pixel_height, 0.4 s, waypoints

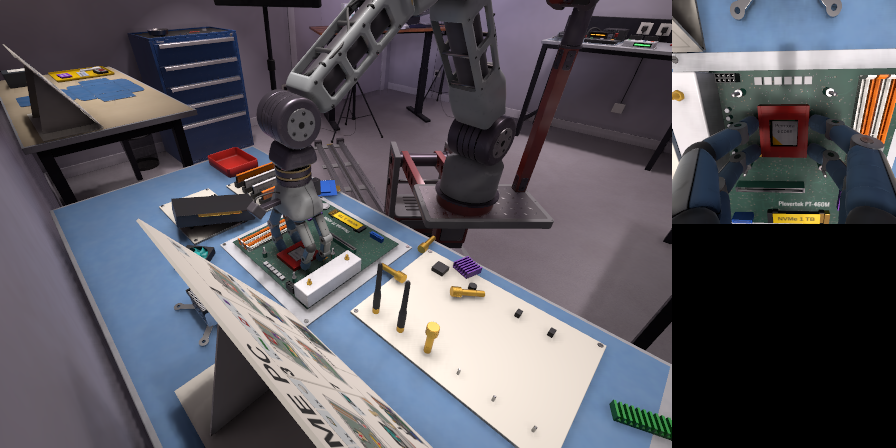R -71 416 491, 1 100 -3, -70 3 72, 55, tips 19 -35 147, 18 35 147, -18 35 146, -18 -36 147. Base. Camera 439, 0 59 81, 100 1 0

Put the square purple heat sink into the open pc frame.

R299240043500500500509t500495500i500504500m500505500r500496500 B500500500
